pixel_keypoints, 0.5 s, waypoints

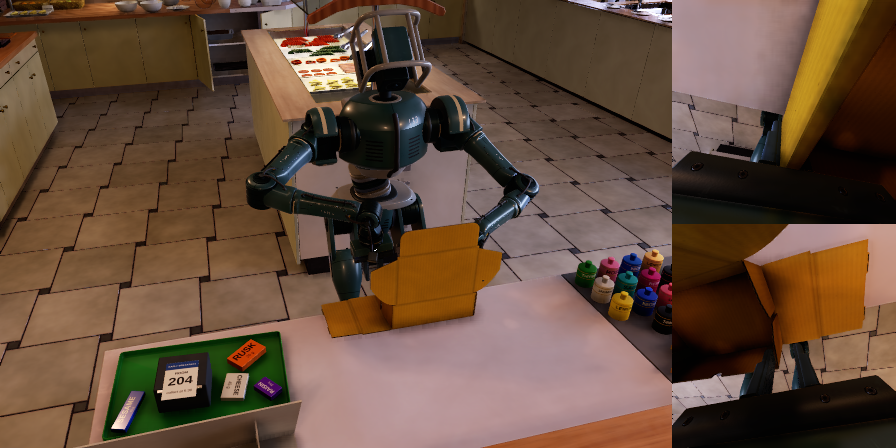R 107 144 1582, 9 81 59, -97 20 -13, 26. L 361 183 1688, -5 70 71, -97 13 -20, 9. Base. Camera 1790, -2 -87 -50

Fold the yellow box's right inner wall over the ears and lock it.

R514522498532568493516576495 L625553501613590502619589501 B500500500
